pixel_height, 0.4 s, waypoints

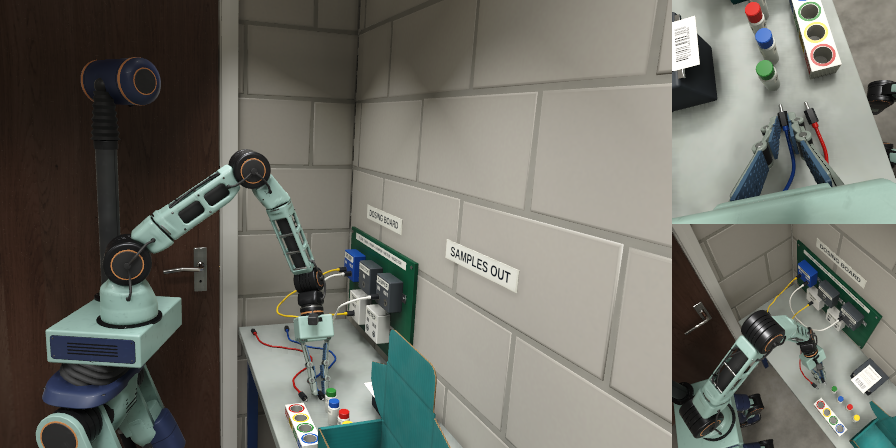R -18 675 1276, 14 89 -44, -95 -1 -32, 15. Base. Camera 700, 1 19 98, 100 -4 0

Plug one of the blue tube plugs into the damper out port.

R305346148500479500485 B500500500
